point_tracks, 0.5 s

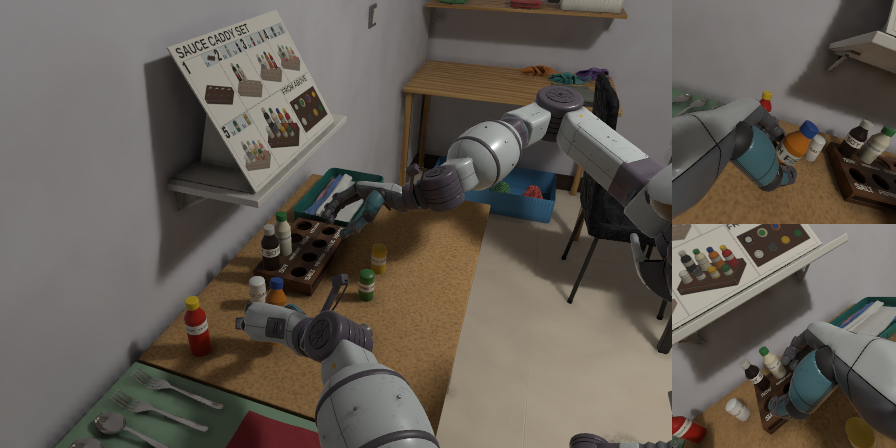R 5 -3 1163, -76 65 -5, -46 -48 75, 63, tips 22 16 153, 30 99 155, 6 100 155. L -125 184 992, -7 13 99, 100 8 6, 36, tips 22 -27 153, 29 -82 155, 6 -84 154. Base. Camera 768, 0 -85 -53
0: (375.6, 188.6, 1.168)
1: (345.3, 230.4, 1.132)
2: (329.1, 213.5, 1.194)
3: (0.022, 0.016, 0.153)
4: (0.030, 0.099, 0.155)
5: (0.006, 0.100, 0.155)
10: (268.7, 318.7, 0.873)
11: (286.5, 315.9, 0.993)
12: (258.6, 314.0, 0.990)
13: (0.022, -0.027, 0.153)
14: (0.029, -0.082, 0.155)
15: (0.006, -0.084, 0.154)
base: (0.000, 0.000, 0.000)

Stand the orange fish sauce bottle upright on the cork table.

0: (375.7, 188.6, 1.168)
1: (345.4, 230.5, 1.131)
2: (329.1, 213.4, 1.194)
10: (274.3, 335.7, 0.874)
11: (285.5, 317.1, 0.996)
12: (264.9, 318.3, 0.991)
13: (0.024, -0.042, 0.150)
14: (0.029, -0.074, 0.153)
15: (0.006, -0.080, 0.152)
